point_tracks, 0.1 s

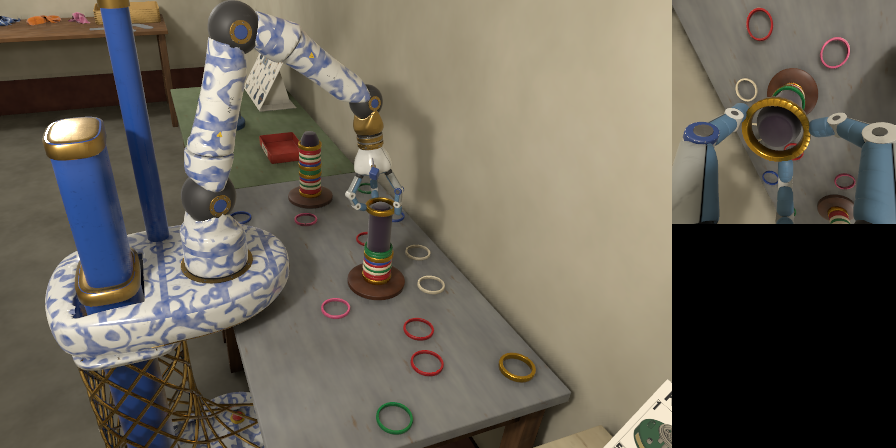R 99 -44 1247, 13 89 43, -85 -12 51, 66, tips 0 -53 151, 30 20 133, -28 18 133. Base. Camera 837, 2 -85 -52
0: (371.1, 157.2, 1.196)
1: (392.4, 206.4, 1.225)
2: (360.6, 202.9, 1.269)
3: (0.000, -0.053, 0.151)
4: (0.030, 0.020, 0.133)
5: (-0.028, 0.018, 0.133)
base: (0.000, 0.000, 0.000)

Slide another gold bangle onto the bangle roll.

0: (370.6, 166.4, 1.208)
1: (388.9, 214.5, 1.241)
2: (362.8, 211.4, 1.277)
3: (0.000, -0.043, 0.151)
4: (0.026, 0.015, 0.132)
5: (-0.026, 0.016, 0.132)
